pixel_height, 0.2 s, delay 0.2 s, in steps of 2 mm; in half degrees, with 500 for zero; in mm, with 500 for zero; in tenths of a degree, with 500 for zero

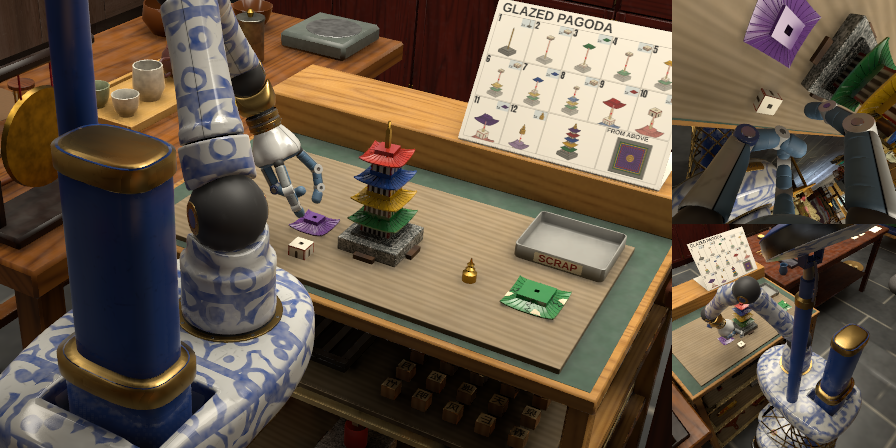R -30 877 1589, 41 88 -23, 78 -47 -41, 40, tips 0 16 116, 29 17 147, -29 17 147. Base. Camera 1777, 2 50 87, 100 -4 0

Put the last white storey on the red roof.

R291223434501500501500t500500501i500500500m500499501 B500500500
